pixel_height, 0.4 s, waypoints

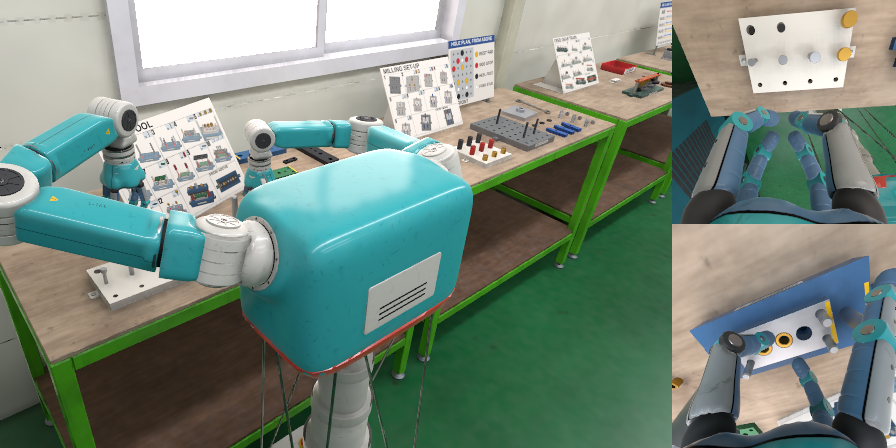R -156 724 1222, 1 100 0, -90 1 44, 30, tips 0 -22 123, 95 0 110, 0 21 123, -96 0 108. L -398 587 937, -1 100 1, 15 0 99, 19, tips 0 16 123, 16 0 123, 0 -16 123, -16 0 123. Base. Camera 801, 4 53 85, 100 -7 0

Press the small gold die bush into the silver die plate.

R259196115500500500505t500497500i503500497m500503500r500500500 L128212215500500500499t500499500i500500500m500500500r500500500
